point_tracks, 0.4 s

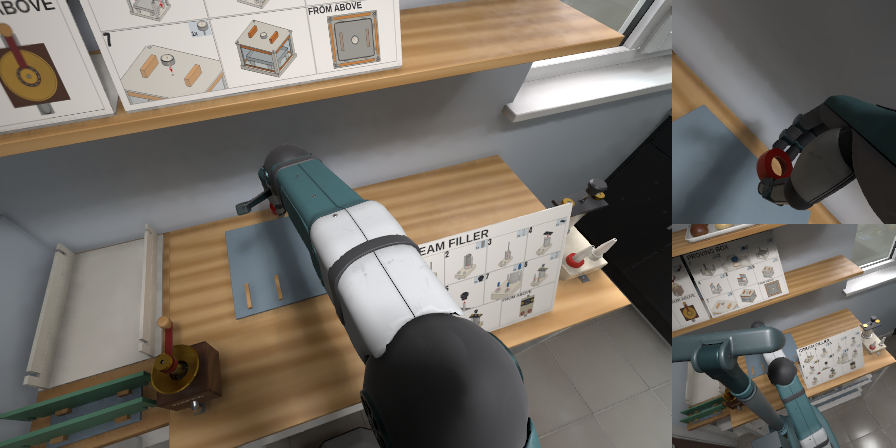R -130 -43 696, 0 58 82, -40 -75 53, 32, tips 15 23 124, 22 69 125, 4 70 125. Base. Head 72 54. Camera 787, 0 -58 -81
0: (267.1, 164.2, 0.598)
1: (280.1, 212.1, 0.682)
2: (273.0, 195.5, 0.709)
3: (0.015, 0.023, 0.124)
4: (0.022, 0.069, 0.125)
5: (0.004, 0.070, 0.125)
base: (0.000, 0.000, 0.000)
head: (1.250, 0.948)

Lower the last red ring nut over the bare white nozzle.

0: (267.3, 157.5, 0.579)
1: (279.4, 205.3, 0.667)
2: (274.4, 193.4, 0.686)
3: (0.017, 0.038, 0.121)
4: (0.021, 0.060, 0.123)
5: (0.005, 0.065, 0.124)
head: (1.248, 0.948)
